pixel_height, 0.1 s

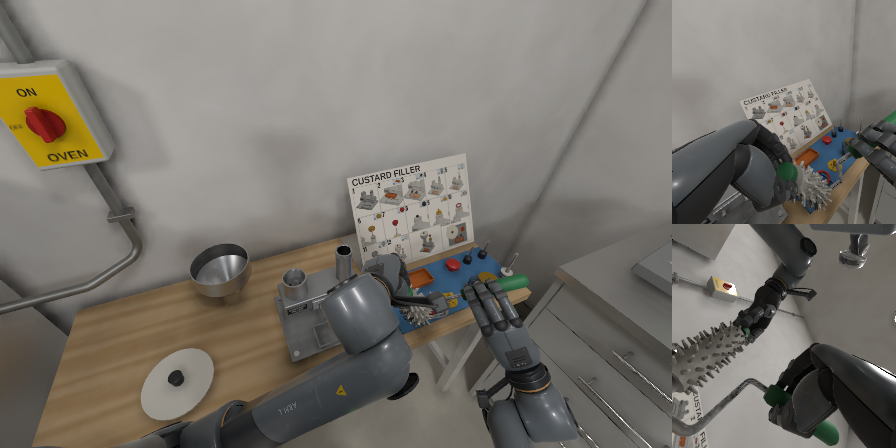R 264 443 327, -14 -15 98, -48 -86 -20, 19, tips 17 25 123, 25 60 125, 6 60 125, -14 61 121. L 126 435 324, 46 87 16, 3 16 -99, 21, tips 17 -28 123, 25 -66 124, 6 -65 124, -13 -40 64. Base. Camera 670, 0 64 77, 100 0 0

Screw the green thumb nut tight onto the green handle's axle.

R474292228500500500485t505534487i499483494m500490495r499496498 L402291235520538507485t504469487i499517494m500516493r500500498 B500500500
